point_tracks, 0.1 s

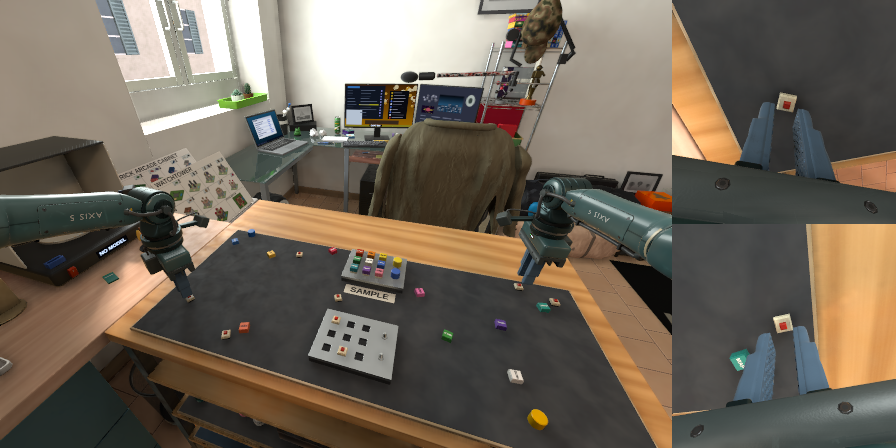R 442 119 637, 0 85 53, 21 -52 83, 18. L -339 143 610, 0 85 53, 72 37 -59, 18. Base. Camera 496, 0 -85 -53
0: (546.1, 231.1, 0.574)
1: (528.2, 279.8, 0.622)
2: (522.2, 268.8, 0.653)
10: (165.2, 243.8, 0.547)
11: (186.0, 291.9, 0.599)
12: (179.3, 283.2, 0.621)
base: (0.000, 0.000, 0.000)

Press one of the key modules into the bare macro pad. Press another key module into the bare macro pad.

10: (165.2, 243.8, 0.546)
11: (186.0, 291.9, 0.598)
12: (179.4, 283.1, 0.621)
